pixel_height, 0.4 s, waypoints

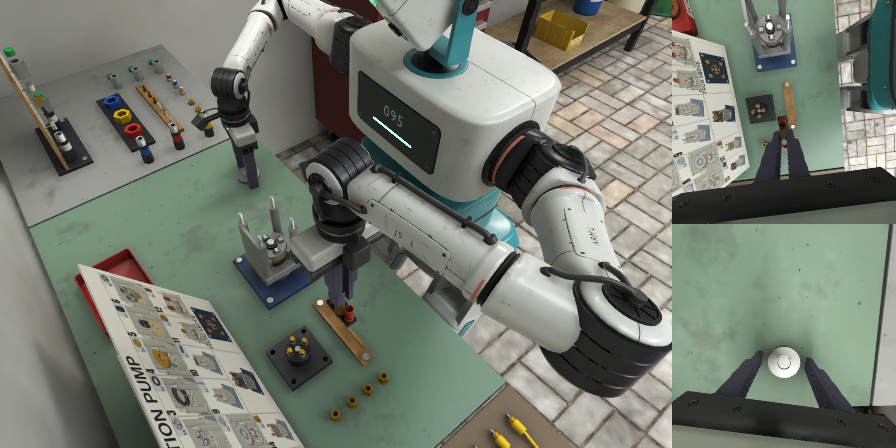R -238 802 859, 0 100 0, -46 0 89, 77. L -1 612 380, 0 100 0, 80 0 61, 11. Base. Camera 815, -1 76 65, 100 1 0

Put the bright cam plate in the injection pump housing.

R247172013500500500460 L340292204500500500489 B500500500
